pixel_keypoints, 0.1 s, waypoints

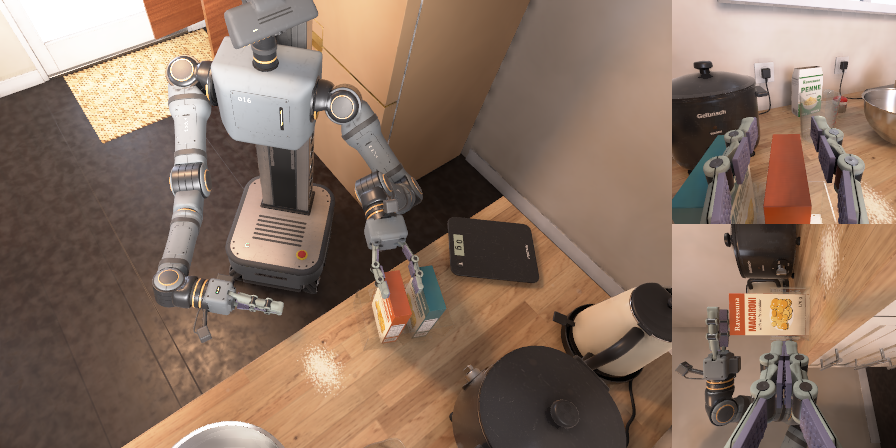R -131 180 963, 98 19 2, -12 51 85, 0. L 124 118 855, 19 84 -50, -98 13 -15, 53. Camera 988, 6 -52 -85

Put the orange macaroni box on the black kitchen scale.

R384607502439620501439625501 L545524536541606540576597539
